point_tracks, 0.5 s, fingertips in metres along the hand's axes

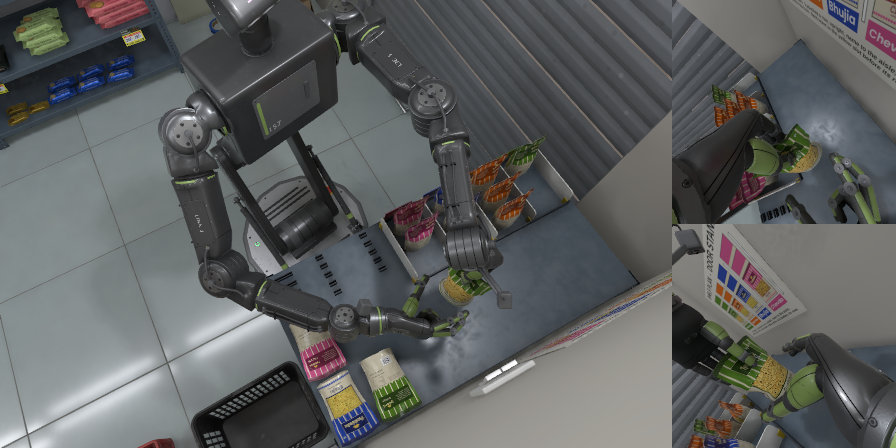R 232 160 1020, 73 -58 35, 68 66 -32, 96, tips 15 -8 124, 24 102 125, 6 103 125, -10 40 66, -22 39 59. L 280 112 991, -18 50 85, -85 37 -39, 3, tips 18 -37 125, 21 -55 126, 4 -54 124, -12 -86 122, -28 -88 109. Base. Camera 1170, -4 -39 -92
0: (404.5, 333.5, 0.979)
1: (422.5, 278.0, 1.039)
2: (462.7, 316.2, 1.002)
3 thumb: (0.015, -0.008, 0.124)
4 index: (0.024, 0.102, 0.125)
5 middle: (0.006, 0.103, 0.125)
6 ring: (-0.010, 0.040, 0.066)
7 little: (-0.022, 0.039, 0.059)
10: (494.7, 250.7, 0.889)
11: (464.2, 278.4, 0.987)
12: (472.1, 274.0, 0.996)
13 thumb: (0.018, -0.037, 0.125)
14 index: (0.021, -0.055, 0.126)
15 middle: (0.004, -0.054, 0.124)
16 ring: (-0.012, -0.086, 0.122)
17 little: (-0.028, -0.088, 0.109)
base: (0.000, 0.000, 0.000)

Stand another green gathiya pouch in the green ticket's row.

0: (390.2, 343.8, 0.940)
1: (389.5, 291.3, 1.037)
2: (436.9, 318.4, 1.009)
3 thumb: (0.015, -0.009, 0.124)
7 little: (-0.021, 0.039, 0.059)
10: (532.4, 224.0, 0.841)
11: (496.2, 249.2, 0.946)
12: (505.1, 248.0, 0.951)
13 thumb: (0.018, -0.041, 0.124)
14 index: (0.021, -0.052, 0.125)
15 middle: (0.004, -0.053, 0.123)
16 ring: (-0.012, -0.085, 0.122)
17 little: (-0.027, -0.087, 0.109)
